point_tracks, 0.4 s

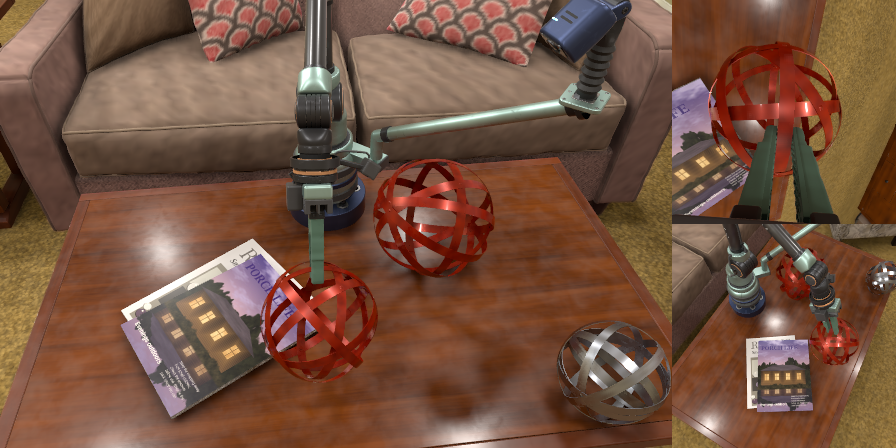R -29 72 800, 1 97 25, 15 25 -96, 14. Camera 1314, -1 -73 -69
0: (314.4, 191.7, 0.770)
1: (314.4, 267.7, 0.816)
2: (317.0, 275.4, 0.784)

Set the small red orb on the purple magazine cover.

0: (253.8, 174.5, 0.806)
1: (249.8, 247.6, 0.852)
2: (244.1, 252.8, 0.826)
